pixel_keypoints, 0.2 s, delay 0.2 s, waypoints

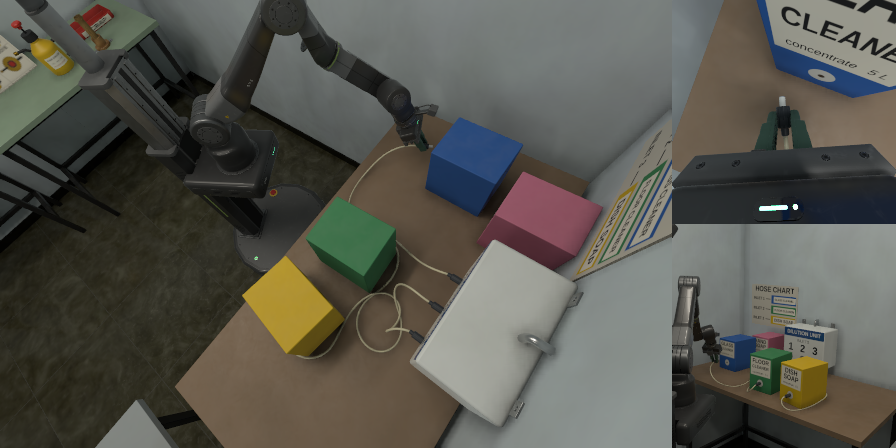R 290 -264 1040, 57 43 71, -22 90 -37, 16. Base. Camera 946, -17 -41 -90

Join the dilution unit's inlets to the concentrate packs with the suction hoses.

R567341501582380489579386497 B500500500
